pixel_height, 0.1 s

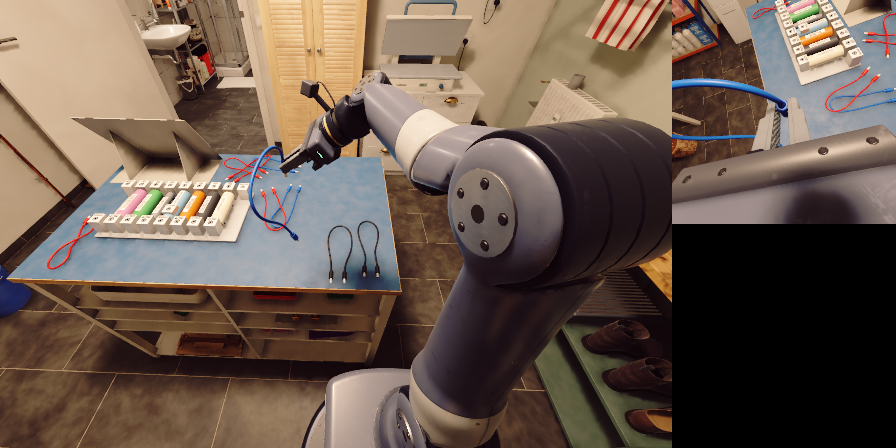R -104 323 471, -77 63 10, 12 -2 99, 12. Base. Camera 692, 0 74 68, 100 0 0

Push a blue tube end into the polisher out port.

R286163369500500500488 B501536498
